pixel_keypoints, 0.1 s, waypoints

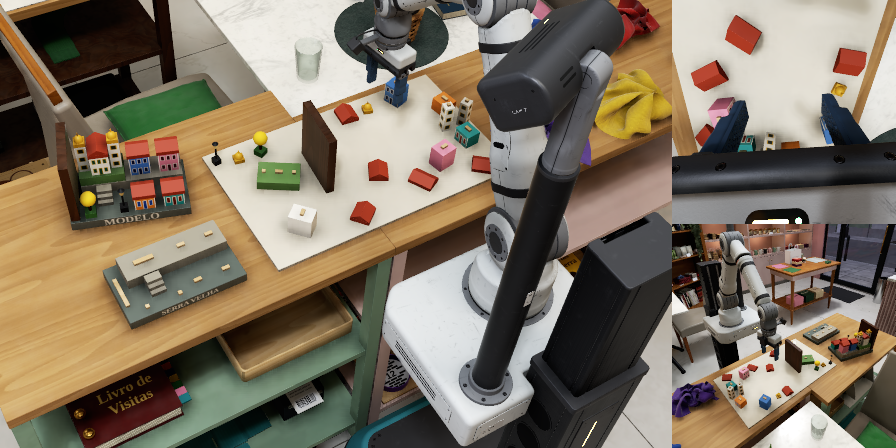R 101 -284 1891, -5 65 76, -63 -61 48, 72. Base. Camera 1437, 5 -64 -76

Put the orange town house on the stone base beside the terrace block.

R573215516580302515554266516 B500500500
